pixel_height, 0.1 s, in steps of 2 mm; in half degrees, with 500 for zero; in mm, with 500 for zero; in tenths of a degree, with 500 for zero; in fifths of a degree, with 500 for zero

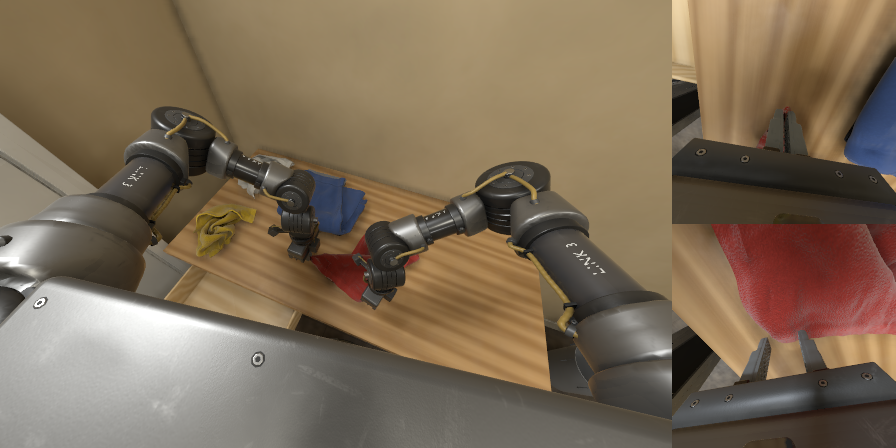R 120 688 202, 4 100 5, 59 -7 80, 39. L -93 663 322, 0 100 0, 37 0 93, 4. Base. Head 12 56. Camera 1535, 0 83 56, 100 0 0

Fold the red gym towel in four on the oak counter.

R374294422 L306255436500500500496 B500500500 E500499
